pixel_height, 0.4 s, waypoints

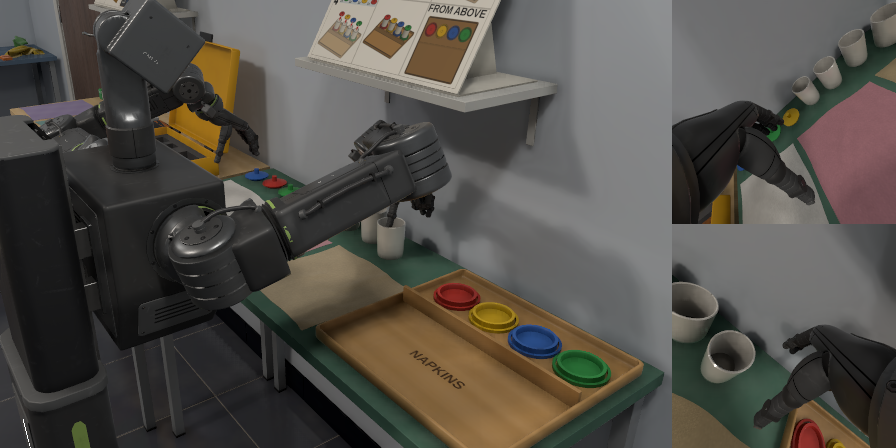R 147 531 1220, 0 100 -1, 81 1 59, 81, tips 12 -10 103, 20 88 105, 6 90 105, -8 33 56, -18 32 50. L -231 463 1426, 0 100 0, -81 0 -58, 81, tips 13 10 103, 18 -89 104, 3 -90 105, -11 -90 102, -24 -88 86. Base. Camera 645, 0 41 91, 100 0 0

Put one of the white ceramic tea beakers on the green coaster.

R390209107501500500500t500500500i500501500m500501500r500500500l500500500 L236154182 B500500500
